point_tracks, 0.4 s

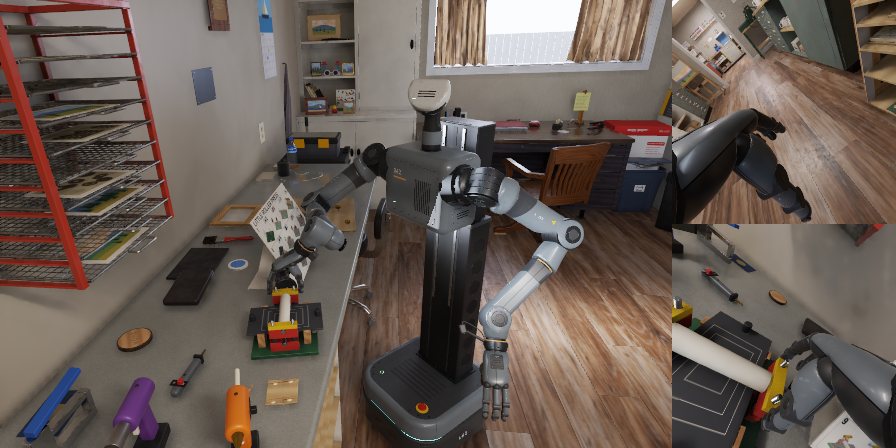R -159 204 1322, 1 93 37, -100 -1 5, 54, tips 16 -1 124, 28 96 126, 6 45 64, -14 42 57. L 422 485 1169, 4 91 41, 18 -41 89, 96, tips 17 13 122, 29 -106 123, 6 -107 125, -18 -107 121. Base. Camera 1568, -4 -91 -41
0: (282.5, 253.5, 1.277)
1: (296.3, 287.9, 1.320)
2: (272.9, 287.4, 1.324)
3: (0.016, -0.001, 0.124)
4: (0.028, 0.096, 0.126)
5: (0.006, 0.045, 0.064)
6: (-0.014, 0.042, 0.057)
10: (491.1, 363.6, 1.120)
11: (483.2, 381.2, 1.221)
12: (489.1, 413.8, 1.117)
13: (0.017, 0.013, 0.122)
14: (0.029, -0.106, 0.123)
15: (0.006, -0.107, 0.125)
16: (-0.018, -0.107, 0.121)
base: (0.000, 0.000, 0.000)

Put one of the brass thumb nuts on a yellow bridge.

0: (282.0, 249.8, 1.273)
1: (297.3, 284.5, 1.316)
2: (271.0, 284.0, 1.320)
3: (0.017, -0.008, 0.124)
4: (0.028, 0.100, 0.124)
5: (0.006, 0.043, 0.073)
6: (-0.013, 0.041, 0.065)
10: (491.0, 363.5, 1.120)
11: (483.2, 381.2, 1.221)
12: (489.0, 413.7, 1.117)
